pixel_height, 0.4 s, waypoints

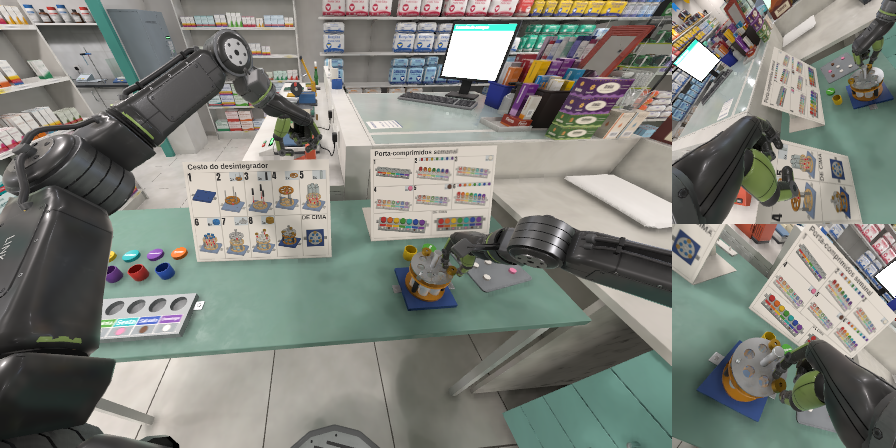R 284 437 342, 0 100 0, -7 0 100, 1, tips 3 34 124, 27 56 125, 7 45 69, -10 41 63, -22 40 56. L -88 230 522, 0 100 0, -87 0 -49, 16, tips 17 -25 107, 17 -69 108, 7 -44 74, -10 -41 66, -21 -39 60. Base. Camera 551, 0 65 76, 100 0 0

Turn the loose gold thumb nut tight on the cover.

R452267114500500500499t511505498i493495497m500500500r500500500l501500499 L299154321500500500501t499500500i500501500m500500499r500500500l500500500 B500500500
